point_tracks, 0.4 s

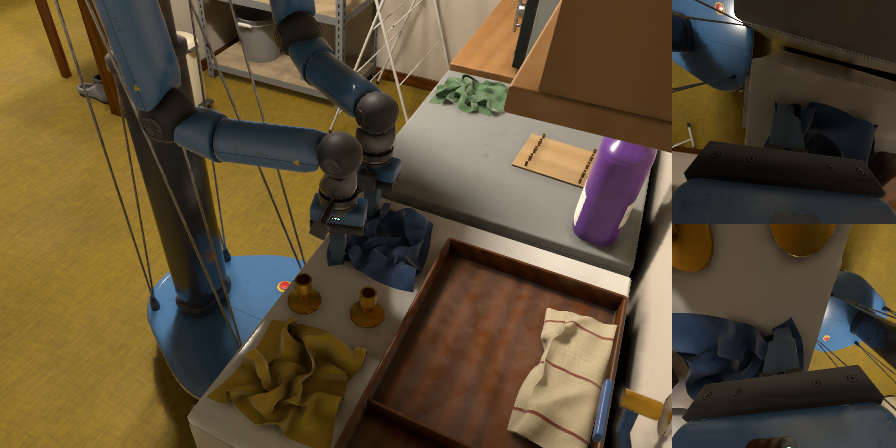R 4 54 1053, -1 74 67, -98 -13 14, 0. L 74 -33 1152, 0 74 67, 91 28 -32, 0. Base. Camera 1610, 0 -74 -67
0: (337.8, 202.9, 0.973)
1: (342.4, 252.5, 1.052)
2: (332.0, 251.1, 1.054)
10: (373.4, 159.0, 1.072)
11: (375.3, 208.1, 1.149)
12: (366.3, 205.4, 1.155)
base: (0.000, 0.000, 0.000)

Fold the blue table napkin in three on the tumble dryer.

0: (338.3, 199.9, 0.967)
1: (344.0, 250.2, 1.046)
2: (331.3, 248.4, 1.049)
10: (373.8, 155.6, 1.065)
11: (375.7, 205.2, 1.143)
12: (366.4, 202.4, 1.149)
